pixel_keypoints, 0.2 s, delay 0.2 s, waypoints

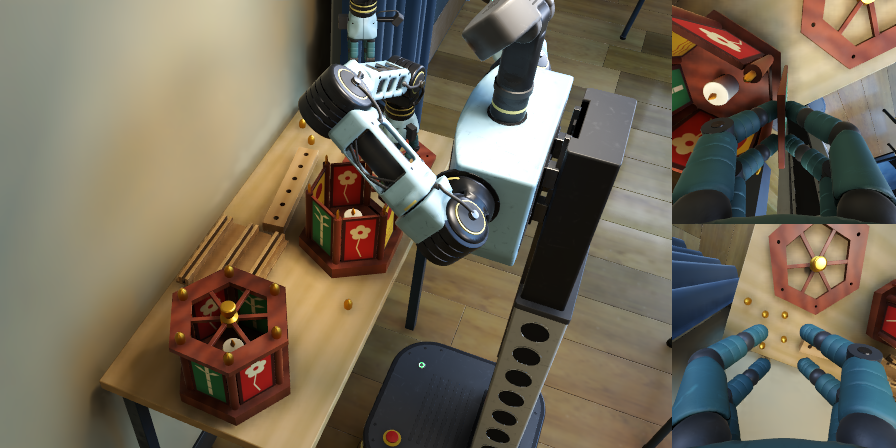R 55 -375 1783, -2 69 73, 5 73 -69, 28, tips 19 -22 131, 19 22 131, -19 21 131, -19 -22 131. L 124 -134 1647, -3 69 73, 78 -44 44, 0, tips 18 6 130, 19 -9 130, -19 -9 130, -19 6 130. Base. Camera 1285, 2 -68 -73

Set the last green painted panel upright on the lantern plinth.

R525189500522248501523268499t500500501i500499500m500500500r500500500 L558345498556409497549414497t500469477i500542461m500544460r500458460 B500500500
